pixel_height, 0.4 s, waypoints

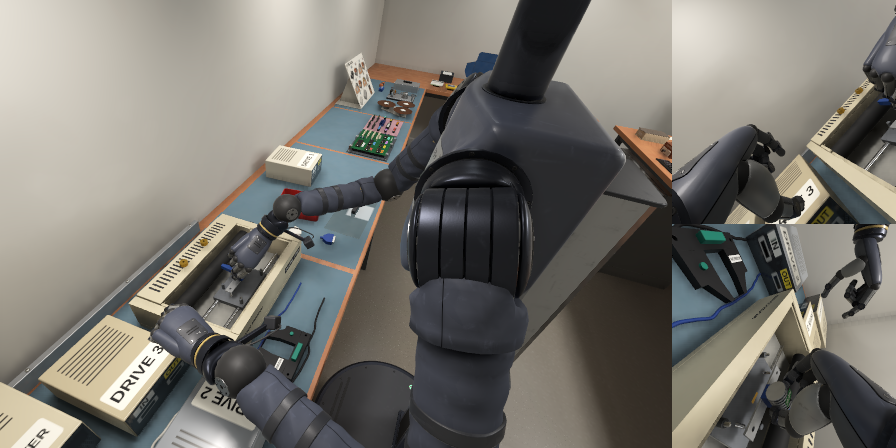R -199 666 578, -52 84 17, -31 0 -95, 13, tips 15 27 124, 15 66 125, 6 45 63, -10 43 56, -22 41 51. L -255 584 339, -51 82 25, 64 56 -52, 40, tips 15 -9 124, 15 -84 126, 6 -44 74, -10 -40 66, -22 -39 60. Base. Camera 764, 6 63 77, 100 -10 0

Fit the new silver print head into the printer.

R239270096500500500487t501517496i503483495m500499501r500500500l500500500 L176332181500500500499t500501500i500499500m500500500r500500500l500500500 B500500500
